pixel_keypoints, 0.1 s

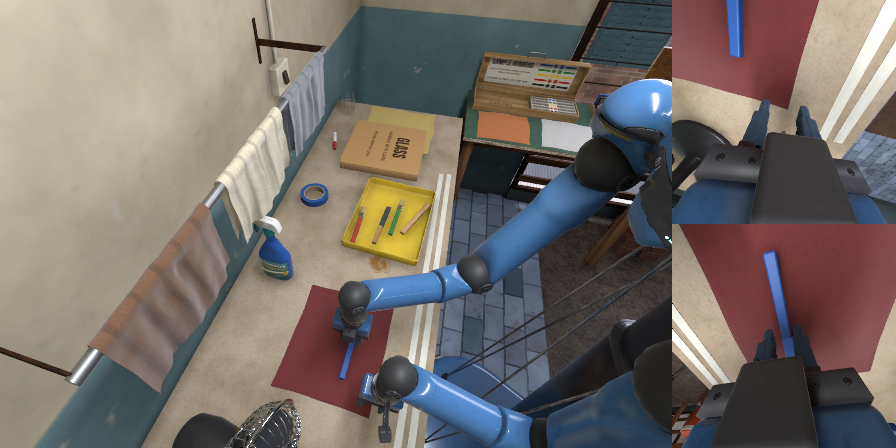R 44 319 989, 1 66 75, -96 -21 20, 27. L 87 441 876, -16 62 77, 95 32 -6, 40. Base. Camera 1845, -1 -66 -75

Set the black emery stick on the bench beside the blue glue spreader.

R516633492523668492507661493 L547746500 B500500500
